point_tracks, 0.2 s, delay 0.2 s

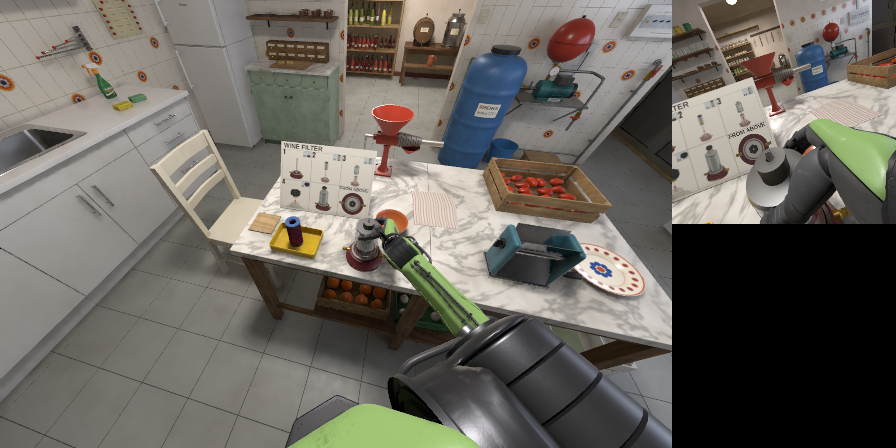R 115 21 798, -59 7 80, 64 -56 52, 78, tips 15 2 125, 23 94 126, 6 94 125, -10 43 55. Base. Camera 1566, 0 -68 -74
0: (396.2, 226.9, 0.701)
1: (360.0, 237.4, 0.772)
2: (376.0, 221.2, 0.823)
3: (0.015, 0.002, 0.125)
4: (0.023, 0.094, 0.126)
5: (0.006, 0.094, 0.125)
6: (-0.010, 0.043, 0.055)
base: (0.000, 0.000, 0.000)

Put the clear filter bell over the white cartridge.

0: (396.0, 228.1, 0.706)
1: (361.3, 237.2, 0.780)
2: (374.7, 223.5, 0.824)
3: (0.016, 0.022, 0.125)
4: (0.023, 0.087, 0.127)
5: (0.006, 0.083, 0.124)
